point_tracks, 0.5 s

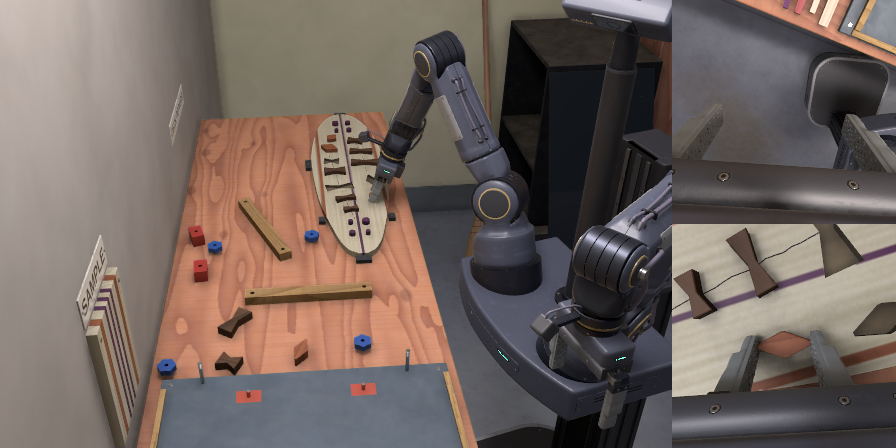R 105 -85 2053, -33 76 56, 15 -54 83, 47. L 343 230 1050, 2 84 55, -32 -51 80, 110. Base. Camera 1080, -2 -84 -54
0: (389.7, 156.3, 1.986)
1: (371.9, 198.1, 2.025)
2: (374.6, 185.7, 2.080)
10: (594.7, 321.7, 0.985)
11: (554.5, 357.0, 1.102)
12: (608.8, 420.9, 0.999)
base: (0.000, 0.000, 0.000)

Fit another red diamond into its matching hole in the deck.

0: (389.7, 156.5, 1.985)
1: (372.0, 199.9, 2.018)
2: (374.9, 184.6, 2.086)
10: (594.1, 320.9, 0.985)
11: (553.9, 356.2, 1.102)
12: (608.2, 420.1, 0.999)
